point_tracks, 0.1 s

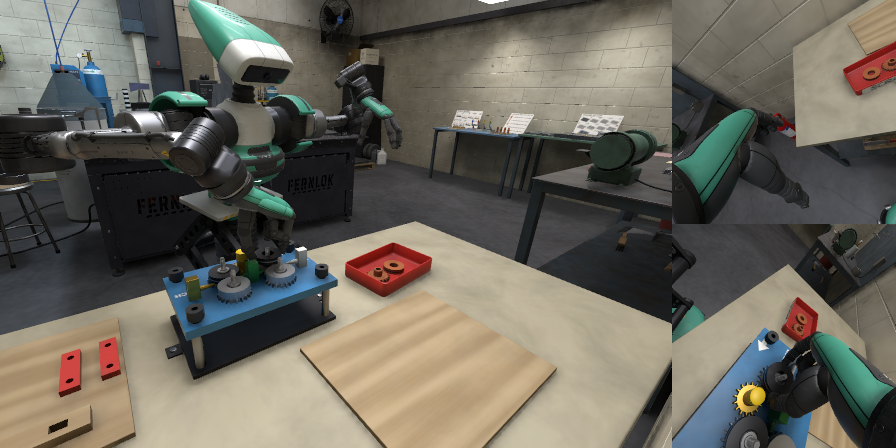R -122 50 587, -3 93 36, 76 -21 62, 27, tips 16 18 124, 15 76 125, 6 45 63, -10 43 56, -22 42 51. L 126 -249 1005, -2 93 36, -84 -21 50, 96, tips 15 12 123, 21 -106 124, 4 -106 125, -13 -107 122, -28 -104 102. Base. Camera 383, 3 -93 -36
0: (263.5, 185.6, 0.543)
1: (254.9, 254.2, 0.572)
2: (278.2, 247.2, 0.601)
3: (0.016, 0.018, 0.124)
4: (0.015, 0.076, 0.125)
5: (0.006, 0.045, 0.063)
6: (-0.010, 0.043, 0.056)
7: (-0.022, 0.042, 0.051)
10: (378.9, 100.4, 0.962)
11: (359.5, 140.4, 1.034)
12: (393.6, 143.8, 0.976)
13: (0.015, 0.012, 0.123)
14: (0.021, -0.106, 0.124)
15: (0.004, -0.106, 0.125)
16: (-0.013, -0.107, 0.122)
17: (-0.028, -0.104, 0.102)
base: (0.000, 0.000, 0.000)

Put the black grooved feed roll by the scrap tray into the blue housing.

0: (263.1, 187.6, 0.545)
1: (258.3, 254.8, 0.578)
2: (274.3, 249.9, 0.598)
3: (0.016, 0.036, 0.120)
4: (0.017, 0.058, 0.122)
6: (-0.011, 0.042, 0.056)
7: (-0.021, 0.041, 0.052)
10: (378.8, 100.4, 0.962)
11: (359.4, 140.4, 1.034)
12: (393.5, 143.8, 0.977)
